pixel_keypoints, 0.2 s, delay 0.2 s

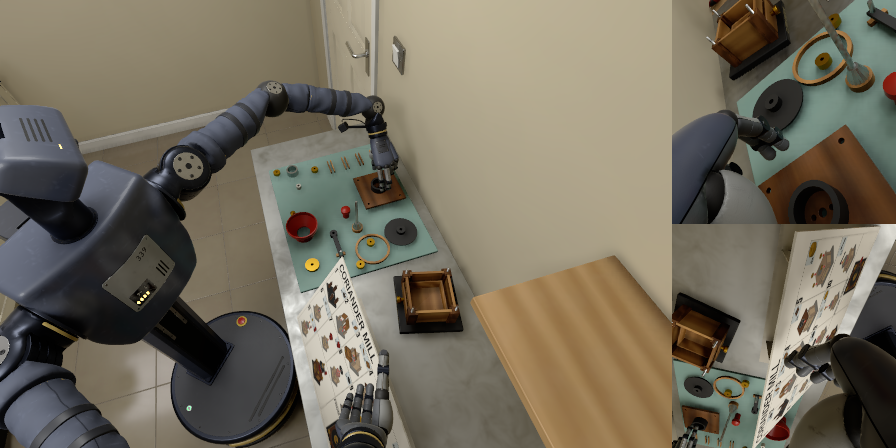R 71 248 610, 19 -65 74, -3 74 67, 96, tips 15 -12 123, 21 106 124, 4 106 125, -13 107 122, -28 104 102. L 143 -154 1230, 9 58 81, -27 -77 58, 82, tips 15 2 125, 24 -95 125, 6 -95 125, -10 -40 66, -22 -39 60. Base. Camera 1019, -7 -57 -82

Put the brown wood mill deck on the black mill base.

R534846500t500500500r500500500 L543391516537416512547445518t500500500i500500500m500500500r500500500l500500500 B500500500
